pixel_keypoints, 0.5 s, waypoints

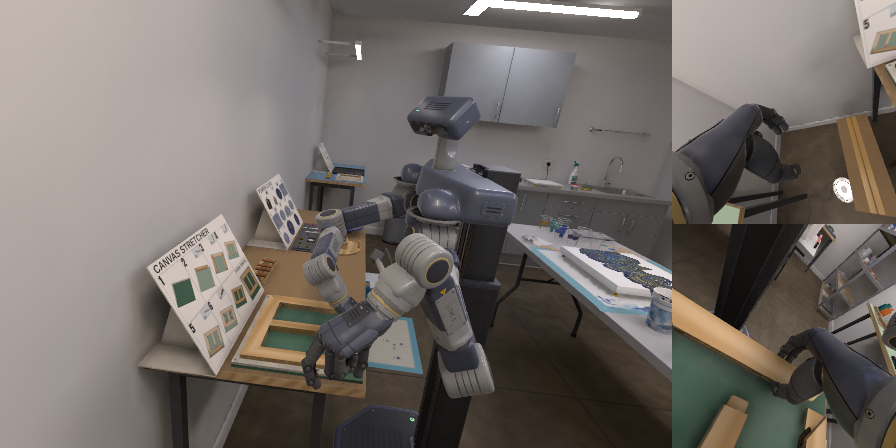R 53 321 979, -9 95 30, 99 11 -5, 35, tips 14 20 124, 24 70 125, 6 70 125, -11 42 56, -22 42 51. L 2 247 588, -10 95 31, 94 -1 33, 58, tips 15 -10 125, 23 -83 125, 7 -83 125, -10 -40 66, -22 -39 59. Base. Camera 626, 9 -95 -31

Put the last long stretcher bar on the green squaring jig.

R518614501506671501520674501t502522495i498488497m500490497r500500500l501499500 L508627500523717501475727499t500500500i500500500m500500500r500500500l500500500 B500500500
